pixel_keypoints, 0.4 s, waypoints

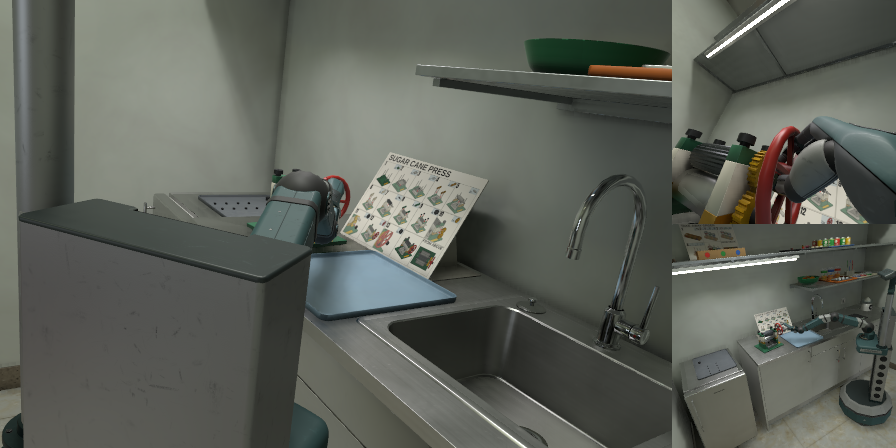R -28 -75 1514, -17 10 98, 48 -86 17, 10, tips 16 29 124, 15 63 125, 7 45 63. Base. Camera 1371, 12 -96 -25

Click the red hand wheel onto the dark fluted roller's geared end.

R494446502486462503490452502t502527489i503481494m500500500 B500500500
